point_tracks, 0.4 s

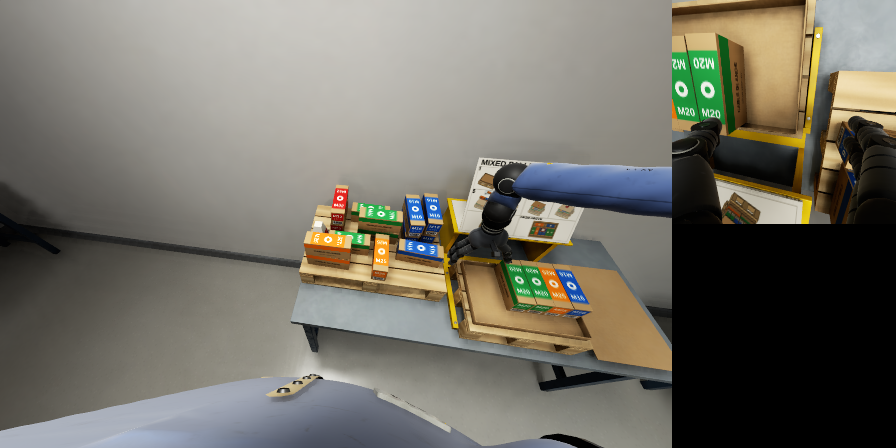R 529 129 875, 22 65 73, -96 1 27, 152, tips 0 -94 175, 15 94 176, -15 94 176. Base. Camera 987, -1 -64 -77
0: (486.0, 238.4, 0.788)
1: (504.9, 258.6, 0.851)
2: (452.4, 257.3, 0.899)
3: (0.000, -0.094, 0.175)
4: (0.015, 0.094, 0.176)
5: (-0.015, 0.094, 0.176)
base: (0.000, 0.000, 0.000)

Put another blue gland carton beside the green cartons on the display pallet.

0: (458.0, 227.0, 0.810)
1: (473.7, 249.3, 0.883)
2: (425.1, 245.0, 0.917)
3: (0.000, -0.107, 0.167)
4: (0.015, 0.106, 0.168)
5: (-0.015, 0.106, 0.168)
